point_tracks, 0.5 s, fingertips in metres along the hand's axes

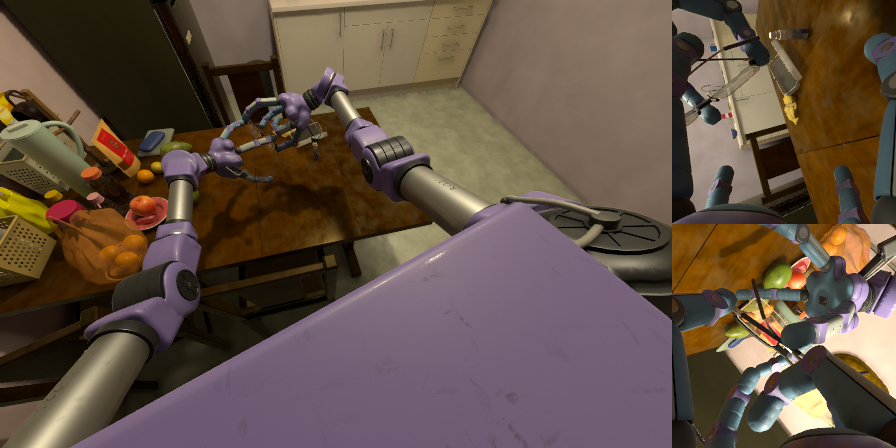R -246 -314 808, -85 46 26, -46 -39 -80, 134, tips 0 -75 179, -26 0 113, 0 79 181, -55 0 179. L -301 -268 866, 51 -41 76, 42 88 20, 195, tips 0 110 179, 110 1 179, 0 -110 179, -110 0 179. Camera 757, 0 -55 -84
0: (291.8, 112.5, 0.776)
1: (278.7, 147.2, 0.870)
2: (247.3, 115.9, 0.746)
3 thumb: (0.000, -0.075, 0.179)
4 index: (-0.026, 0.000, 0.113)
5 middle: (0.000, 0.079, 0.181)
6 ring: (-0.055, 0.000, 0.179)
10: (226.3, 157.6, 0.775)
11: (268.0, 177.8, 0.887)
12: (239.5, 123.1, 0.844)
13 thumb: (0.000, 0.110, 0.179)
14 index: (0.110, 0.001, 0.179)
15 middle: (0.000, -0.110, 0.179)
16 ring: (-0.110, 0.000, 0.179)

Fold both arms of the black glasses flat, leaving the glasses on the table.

0: (291.9, 112.4, 0.776)
1: (277.4, 145.8, 0.864)
2: (249.0, 117.4, 0.752)
3 thumb: (0.000, -0.073, 0.178)
5 middle: (0.000, 0.061, 0.180)
10: (219.2, 153.7, 0.767)
11: (262.3, 174.5, 0.879)
12: (233.0, 119.2, 0.837)
14 index: (0.110, 0.000, 0.179)
